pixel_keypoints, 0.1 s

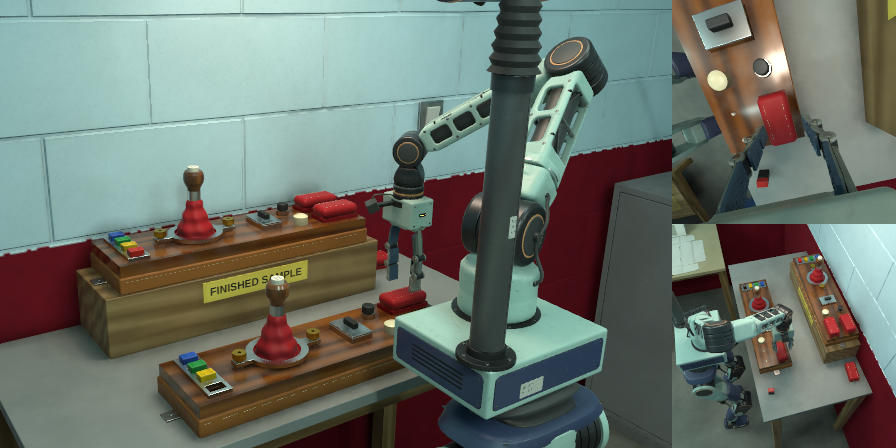R 146 112 1643, -2 95 33, -58 -28 77, 62. Base. Camera 751, 3 -95 -32

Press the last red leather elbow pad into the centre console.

R569484526578570527554552526 B500500500
